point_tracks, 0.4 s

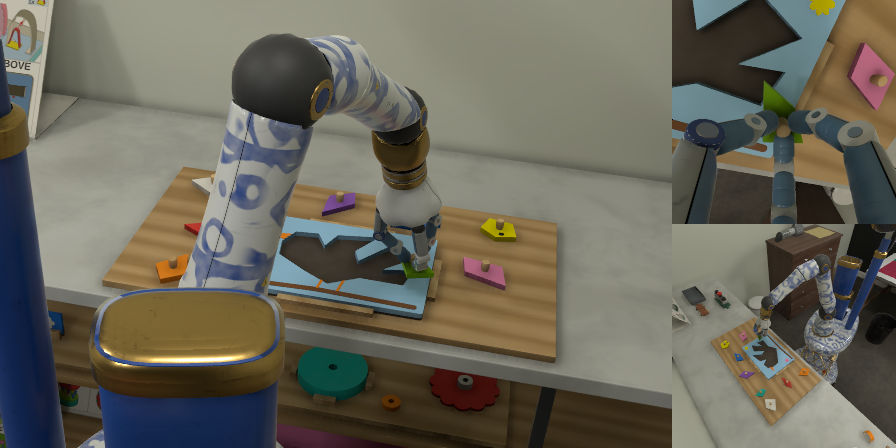R 115 46 1374, 14 73 66, 95 8 -30, 10, tips 0 -14 146, 11 6 145, -11 6 146. Base. Camera 1643, 6 -84 -53
0: (406.4, 191.9, 1.295)
1: (404.1, 253.6, 1.379)
2: (424.3, 255.5, 1.370)
3: (0.000, -0.014, 0.146)
4: (0.011, 0.006, 0.145)
5: (-0.011, 0.006, 0.146)
base: (0.000, 0.000, 0.000)

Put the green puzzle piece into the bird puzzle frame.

0: (370.0, 180.0, 1.315)
1: (363.4, 240.9, 1.399)
2: (376.8, 239.2, 1.401)
3: (0.000, -0.012, 0.145)
4: (0.009, 0.005, 0.144)
5: (-0.008, 0.005, 0.145)
